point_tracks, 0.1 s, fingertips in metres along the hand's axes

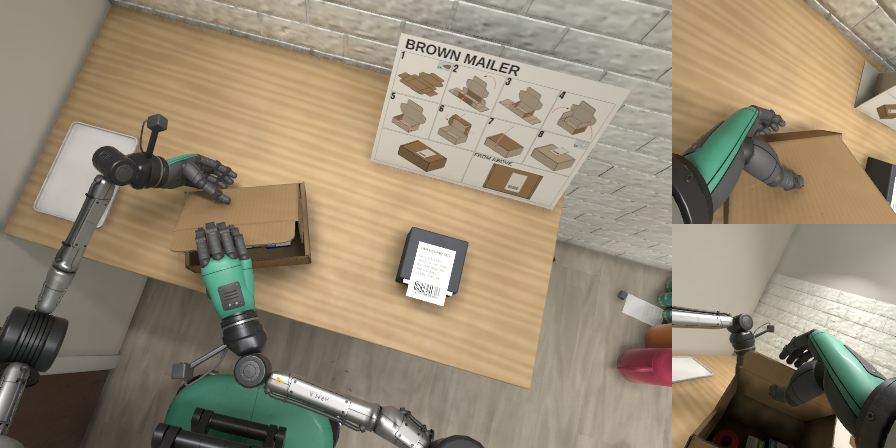R -216 39 813, -35 -54 76, -7 -80 -60, 44, tips 15 18 125, 21 77 126, 4 76 125, -12 77 122, -28 79 109. L -221 -76 969, 81 46 37, 9 52 -85, 85, tips 14 3 124, 21 -97 126, 4 -97 126, -12 -97 121, -28 -97 106. Base. Camera 1874, 0 -25 -97
0: (220.2, 291.9, 0.722)
1: (212.5, 259.9, 0.832)
2: (204.0, 231.1, 0.794)
3 thumb: (0.015, 0.018, 0.125)
4 index: (0.021, 0.077, 0.126)
5 middle: (0.004, 0.076, 0.125)
6 ring: (-0.012, 0.077, 0.122)
7 little: (-0.028, 0.079, 0.109)
10: (170.9, 155.6, 0.925)
11: (223.5, 198.0, 0.925)
12: (228.7, 174.5, 1.014)
13 thumb: (0.014, 0.003, 0.124)
14 index: (0.021, -0.097, 0.126)
15 middle: (0.004, -0.097, 0.126)
16 ring: (-0.012, -0.097, 0.121)
17 little: (-0.028, -0.097, 0.106)
base: (0.000, 0.000, 0.000)

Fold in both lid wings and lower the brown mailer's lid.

0: (220.2, 292.0, 0.722)
1: (211.7, 257.6, 0.829)
2: (204.6, 233.8, 0.797)
3 thumb: (0.015, 0.024, 0.124)
4 index: (0.021, 0.071, 0.125)
5 middle: (0.004, 0.071, 0.125)
6 ring: (-0.012, 0.072, 0.122)
7 little: (-0.028, 0.072, 0.109)
10: (171.0, 155.7, 0.925)
11: (223.5, 198.1, 0.925)
12: (228.8, 174.5, 1.014)
13 thumb: (0.013, 0.003, 0.124)
17 little: (-0.028, -0.098, 0.106)
